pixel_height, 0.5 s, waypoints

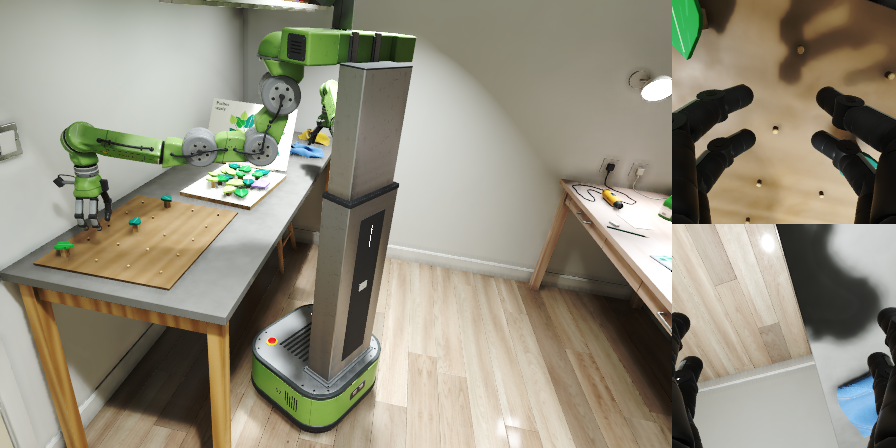R 5 578 1938, 0 100 0, -90 0 44, 126, tips 18 -74 147, 18 74 147, -18 74 147, -18 -74 147. L -652 631 1113, 1 100 1, -8 -1 100, 43, tips 18 30 147, 18 -30 147, -18 -30 147, -18 30 147. Base. Camera 714, 5 45 89, 100 -10 0

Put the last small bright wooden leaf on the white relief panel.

R324144136500500500500 L065235073499495501498t500499500i500501500m500500500r500500500 B500500500
